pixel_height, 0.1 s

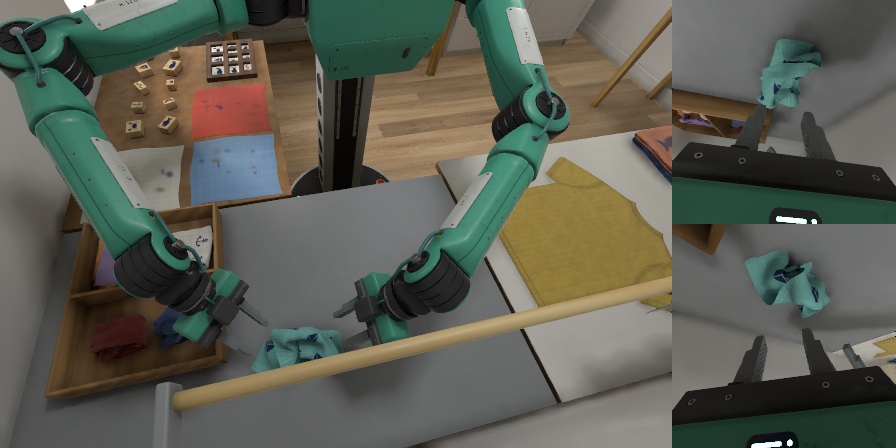R -130 574 124, 54 79 -28, 45 1 90, 43. L 33 589 139, -60 78 -14, 24 1 -97, 43. Base. Camera 719, 2 85 52, 100 -3 0

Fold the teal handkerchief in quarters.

R251335143502495502500 L341323126500493501494
